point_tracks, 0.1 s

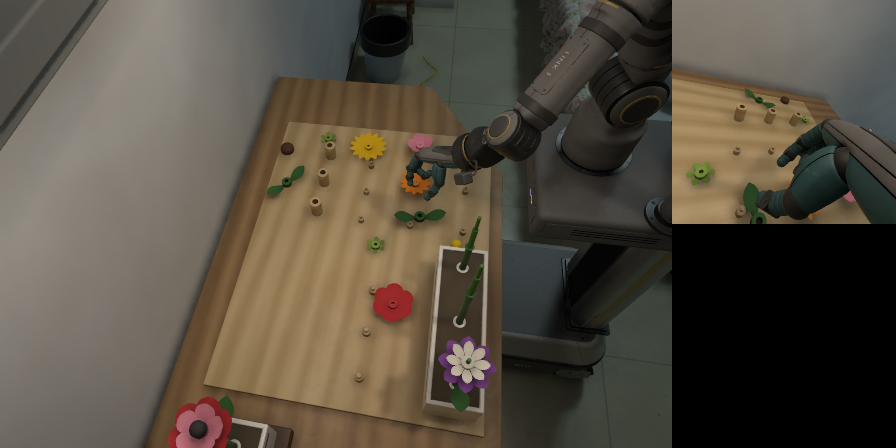R 159 -69 901, -20 69 70, -64 -63 44, 19, tips 13 17 105, 13 61 106, 5 37 63. Base. Camera 878, -7 -53 -85
0: (440.9, 135.4, 0.817)
1: (426.0, 193.1, 0.892)
2: (411.2, 180.8, 0.909)
3: (0.013, 0.017, 0.105)
4: (0.013, 0.061, 0.106)
5: (0.005, 0.037, 0.063)
base: (0.000, 0.000, 0.000)

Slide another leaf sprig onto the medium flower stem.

0: (443.9, 150.1, 0.863)
1: (427.0, 202.7, 0.940)
2: (415.0, 189.5, 0.959)
5: (0.005, 0.036, 0.063)
